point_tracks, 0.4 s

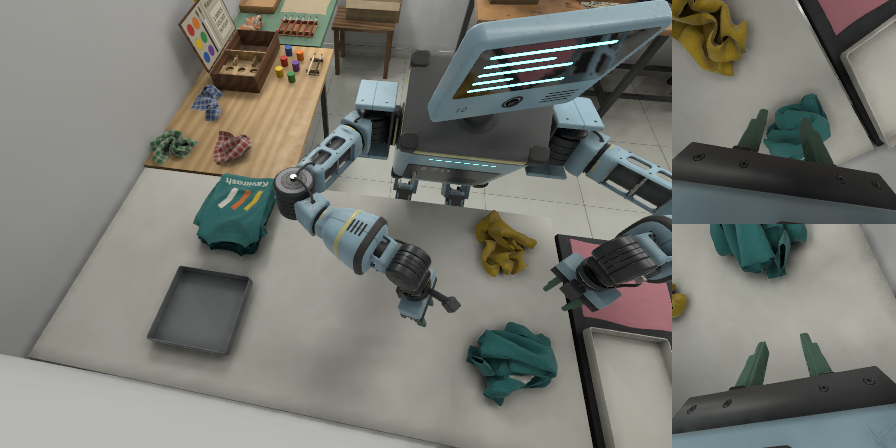R 215 212 786, 35 61 71, -44 78 -45, 45. L 526 171 771, 2 51 86, 49 74 -46, 44. Base. Camera 1741, -3 -52 -86
0: (415.1, 287.5, 0.701)
1: (428.2, 299.2, 0.801)
2: (419.7, 323.2, 0.772)
10: (590.6, 276.5, 0.668)
11: (568.8, 307.0, 0.756)
12: (546.9, 284.2, 0.785)
base: (0.000, 0.000, 0.000)

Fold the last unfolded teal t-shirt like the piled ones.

0: (424.5, 297.3, 0.719)
1: (442.0, 309.0, 0.810)
2: (428.7, 330.8, 0.790)
10: (603.3, 286.8, 0.679)
11: (580.5, 315.7, 0.767)
12: (558.4, 292.9, 0.796)
